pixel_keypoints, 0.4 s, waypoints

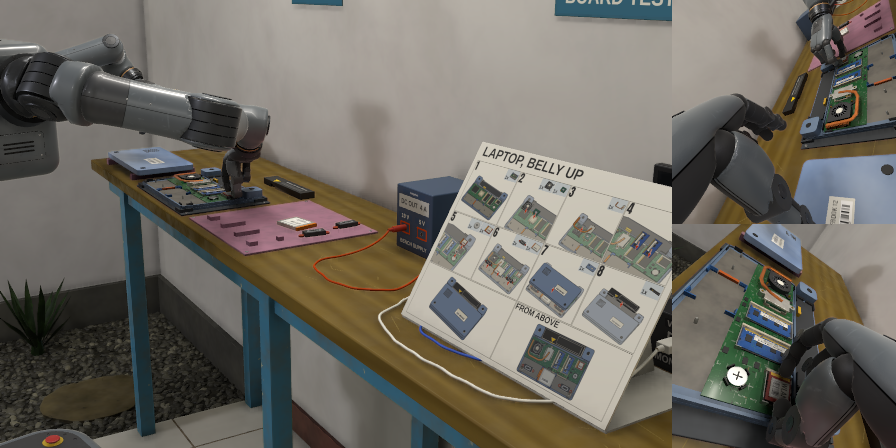R -238 -68 1973, -8 94 33, -27 -34 90, 12, tips 17 26 108, 26 65 109, 6 45 65, -13 42 58. L -468 -260 2254, 24 96 16, -87 14 48, 96, tips 17 13 122, 29 -106 123, 6 -107 125, -18 -107 121. Base. Camera 490, 0 -96 -27

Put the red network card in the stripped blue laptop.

R399380500398460499396452502t500499500i500501500m500500500r500500500 L311286500 B500500500
